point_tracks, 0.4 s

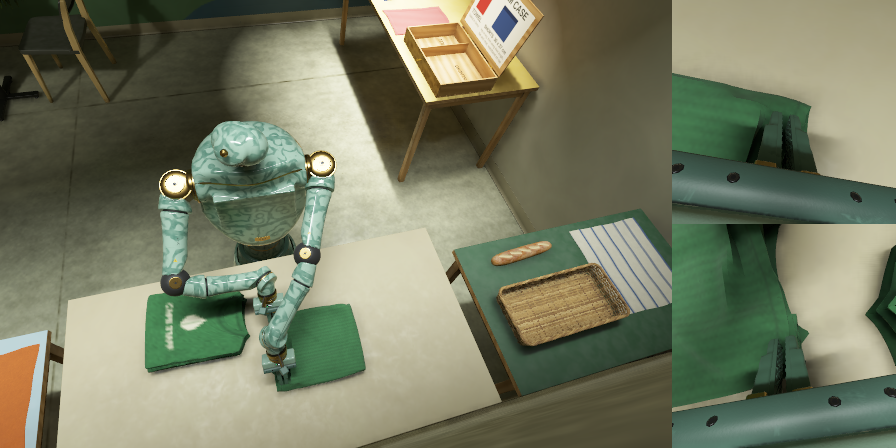R -237 379 1460, 9 88 46, -98 16 -12, 6. L -186 554 1360, 10 88 46, -98 17 -11, 6. Base. Camera 2293, 8 -51 -86
0: (267.3, 297.7, 1.404)
1: (276.1, 321.9, 1.462)
2: (269.3, 323.3, 1.458)
10: (276.9, 354.9, 1.304)
11: (278.9, 380.1, 1.358)
12: (286.3, 378.5, 1.361)
base: (0.000, 0.000, 0.000)

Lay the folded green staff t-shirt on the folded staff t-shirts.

0: (268.1, 292.7, 1.362)
1: (278.2, 317.6, 1.421)
2: (268.5, 319.5, 1.416)
10: (278.5, 351.6, 1.261)
11: (278.5, 378.0, 1.315)
12: (288.9, 375.8, 1.319)
